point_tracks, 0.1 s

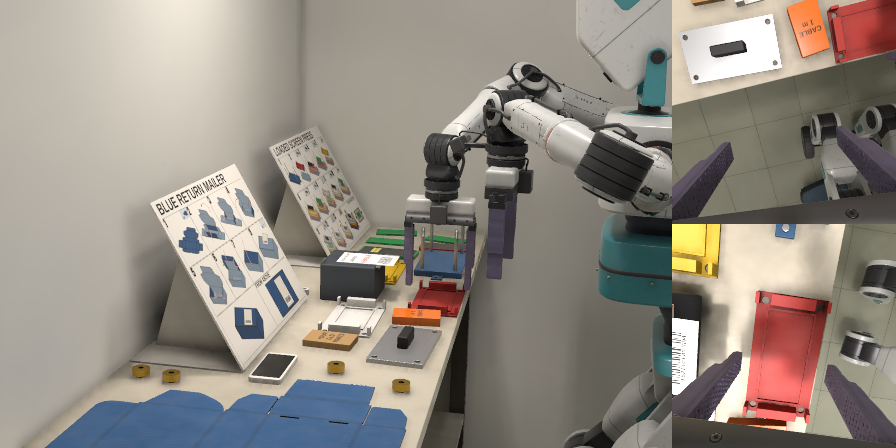R 201 111 1849, -1 98 22, 97 6 -22, 103. L 280 63 1601, -1 97 22, 31 -21 93, 128. Base. Camera 561, 1 -97 -22
0: (439.6, 219.9, 1.822)
1: (406.3, 277.2, 1.862)
2: (468.6, 282.0, 1.835)
10: (503.3, 190.8, 1.575)
11: (505.7, 249.9, 1.670)
12: (492.8, 271.2, 1.533)
base: (0.000, 0.000, 0.000)

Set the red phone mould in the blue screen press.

0: (439.2, 230.0, 1.827)
1: (405.9, 286.9, 1.867)
2: (468.1, 291.8, 1.840)
